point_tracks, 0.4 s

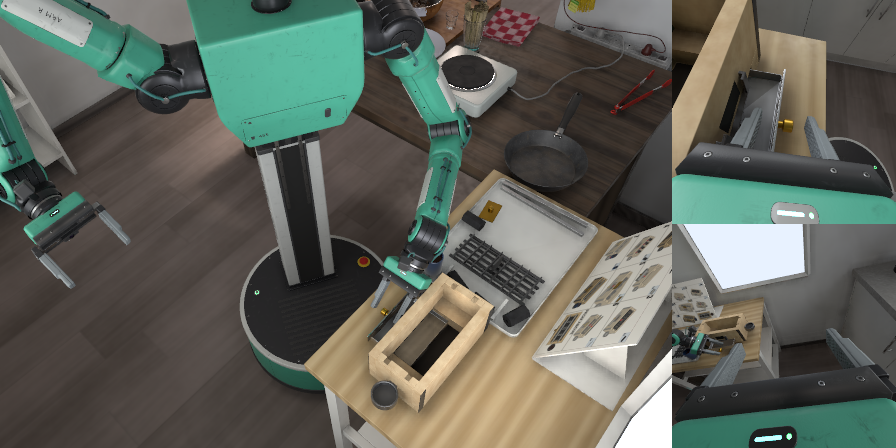R -432 63 1027, 72 69 -10, -66 62 -42, 110. L 121 207 1359, -43 88 21, -74 -48 47, 58. Base. Camera 1242, -6 -62 -78
0: (51.4, 212.1, 1.038)
1: (125.2, 235.1, 1.054)
2: (64.9, 281.9, 0.999)
10: (409.0, 266.6, 1.334)
11: (373.2, 300.8, 1.378)
12: (398.8, 318.8, 1.341)
base: (0.000, 0.000, 0.000)

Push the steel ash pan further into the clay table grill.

0: (51.4, 212.2, 1.038)
1: (125.2, 235.2, 1.054)
2: (65.0, 282.0, 0.999)
10: (408.2, 262.7, 1.325)
11: (372.2, 297.3, 1.369)
12: (397.9, 315.4, 1.332)
